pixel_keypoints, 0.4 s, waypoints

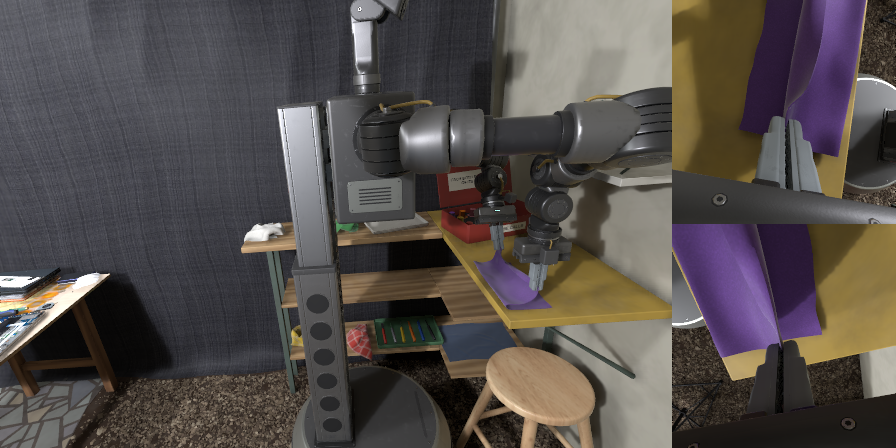R 494 149 854, 8 93 35, 100 -6 -5, 2. L 499 68 1061, 6 99 -16, -100 6 6, 2. Base. Camera 548, -8 -93 -36

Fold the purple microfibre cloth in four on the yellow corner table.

R709537509700602508706601509 L661485507664543506668542507 B500500500
